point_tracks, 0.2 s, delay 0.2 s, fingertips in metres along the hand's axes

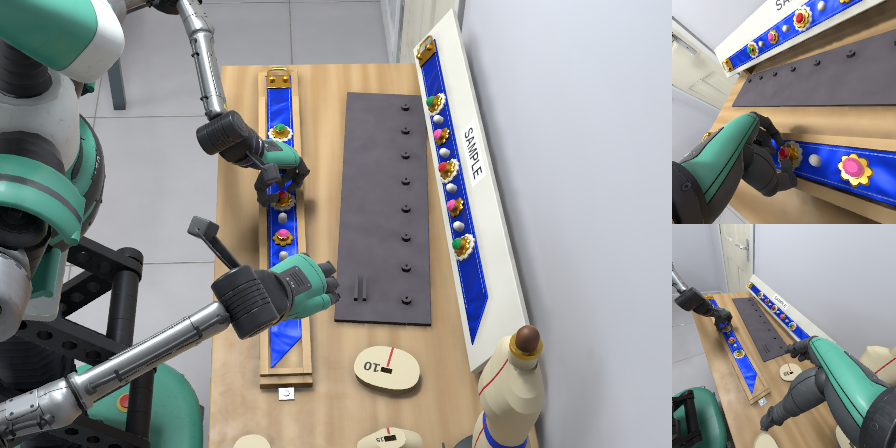R -75 95 1345, -25 38 89, 77 -49 42, 96, tips 15 -12 123, 21 106 124, 4 106 125, -13 107 122, -28 104 102. L -95 -47 1832, -2 70 71, -76 45 -47, 11, tips 17 -29 107, 17 -65 108, 6 -43 74, -10 -40 66, -22 -39 60. Base. Camera 1305, 2 -70 -71
0: (297.0, 264.8, 1.238)
1: (240.5, 320.3, 1.321)
2: (311.9, 273.8, 1.369)
3 thumb: (0.015, -0.012, 0.123)
4 index: (0.021, 0.106, 0.124)
5 middle: (0.004, 0.106, 0.125)
6 ring: (-0.013, 0.107, 0.122)
7 little: (-0.028, 0.104, 0.102)
10: (279.7, 144.6, 1.746)
11: (274.1, 200.1, 1.825)
12: (287.8, 192.4, 1.839)
13 thumb: (0.017, -0.029, 0.107)
14 index: (0.017, -0.065, 0.108)
15 middle: (0.006, -0.043, 0.074)
16 ring: (-0.010, -0.040, 0.066)
17 little: (-0.022, -0.039, 0.060)
base: (0.000, 0.000, 0.000)

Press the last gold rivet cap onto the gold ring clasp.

0: (297.0, 264.7, 1.238)
1: (240.4, 320.3, 1.321)
2: (311.9, 273.7, 1.369)
10: (279.6, 144.5, 1.746)
11: (276.5, 198.7, 1.827)
12: (285.4, 193.7, 1.836)
13 thumb: (0.018, -0.035, 0.104)
14 index: (0.019, -0.056, 0.105)
15 middle: (0.006, -0.043, 0.073)
16 ring: (-0.010, -0.040, 0.065)
17 little: (-0.021, -0.039, 0.059)
